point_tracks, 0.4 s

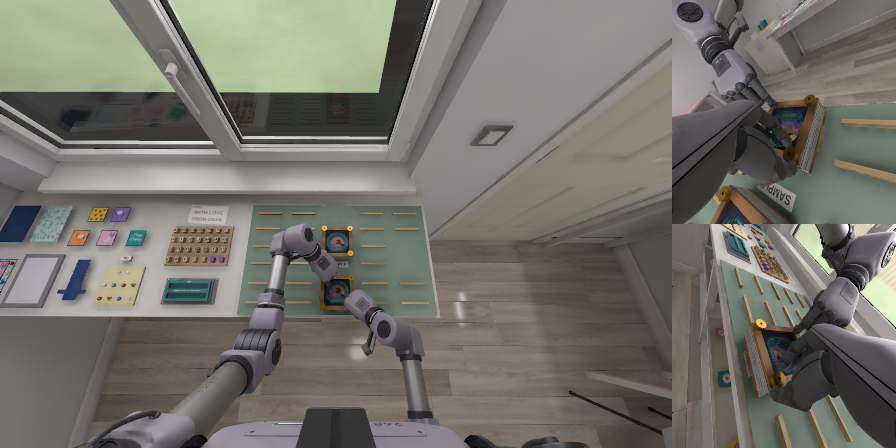R 57 293 797, -3 33 94, -72 -66 21, 10, tips 15 29 125, 22 63 126, 5 44 69, -11 41 62, -27 39 56. L -44 194 836, 3 39 92, -70 -65 30, 9, tips 15 -30 124, 22 -64 125, 5 -44 65, -12 -42 58, -27 -39 53. Base. Head 0 69. Camera 924, 0 -36 -93
0: (355.0, 305.7, 0.684)
1: (354.1, 308.3, 0.794)
2: (348.0, 302.2, 0.800)
3: (0.015, 0.029, 0.125)
4: (0.022, 0.063, 0.126)
5: (0.005, 0.044, 0.069)
6: (-0.011, 0.041, 0.062)
7: (-0.027, 0.039, 0.056)
10: (320.5, 268.6, 0.725)
11: (320.6, 272.3, 0.840)
12: (326.0, 278.0, 0.831)
13: (0.015, -0.030, 0.124)
14: (0.022, -0.064, 0.125)
15: (0.005, -0.044, 0.065)
16: (-0.012, -0.042, 0.058)
17: (-0.027, -0.039, 0.053)
base: (0.000, 0.000, 0.000)
head: (0.002, 1.198)

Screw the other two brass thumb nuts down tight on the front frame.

0: (355.3, 304.2, 0.685)
1: (355.9, 305.7, 0.797)
2: (346.3, 304.6, 0.797)
3: (0.015, 0.025, 0.124)
4: (0.022, 0.067, 0.126)
6: (-0.012, 0.041, 0.062)
7: (-0.027, 0.039, 0.055)
10: (319.0, 269.4, 0.725)
11: (317.9, 274.5, 0.838)
12: (326.6, 275.3, 0.836)
13: (0.015, -0.027, 0.124)
14: (0.022, -0.066, 0.125)
15: (0.005, -0.045, 0.064)
17: (-0.027, -0.040, 0.052)
head: (-0.001, 1.198)
